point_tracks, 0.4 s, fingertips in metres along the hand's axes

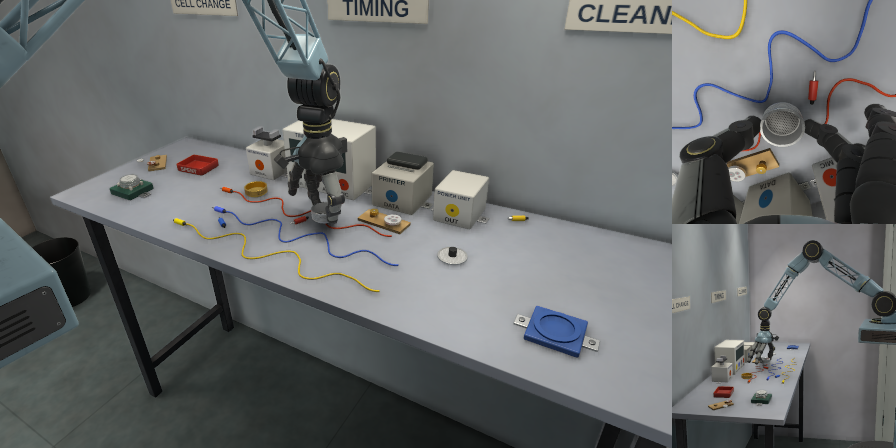R -28 -40 1091, 5 85 52, -46 -44 77, 54, tips 0 -42 176, 30 110 168, 0 36 178, -30 110 168. Camera 578, -5 -85 -52
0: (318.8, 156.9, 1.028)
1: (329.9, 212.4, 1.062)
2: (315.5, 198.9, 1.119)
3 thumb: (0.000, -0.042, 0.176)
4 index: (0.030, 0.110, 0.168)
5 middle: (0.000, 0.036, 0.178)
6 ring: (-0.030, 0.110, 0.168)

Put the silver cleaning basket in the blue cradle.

0: (342.1, 152.4, 0.969)
1: (351.8, 209.7, 1.010)
2: (338.1, 198.5, 1.055)
3 thumb: (0.000, -0.033, 0.174)
4 index: (0.030, 0.098, 0.176)
5 middle: (0.000, 0.023, 0.175)
6 ring: (-0.030, 0.098, 0.176)
